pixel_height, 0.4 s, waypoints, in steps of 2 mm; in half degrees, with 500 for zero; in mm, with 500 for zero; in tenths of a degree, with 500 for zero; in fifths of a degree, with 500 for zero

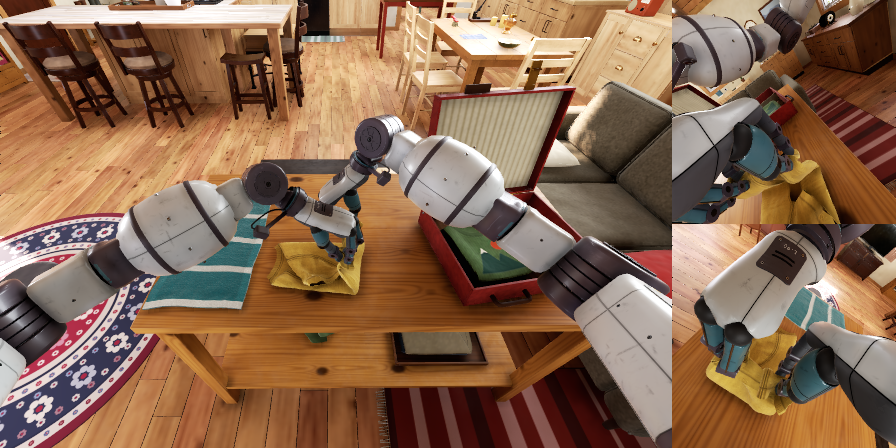R 25 534 534, 22 98 -1, -97 22 6, 0, tips 21 46 154, 31 67 155, 5 66 156. L 19 534 430, 22 98 0, -97 22 4, 0, tips 21 -46 154, 32 -66 155, 5 -63 154. Base. Head 0 45. Camera 1449, 0 71 71, 100 0 0

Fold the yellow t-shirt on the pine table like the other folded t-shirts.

R328225453500500495500t505540482i497475488m502487493 L324256453499500495500t505463483i496525488m501510494 B500500500
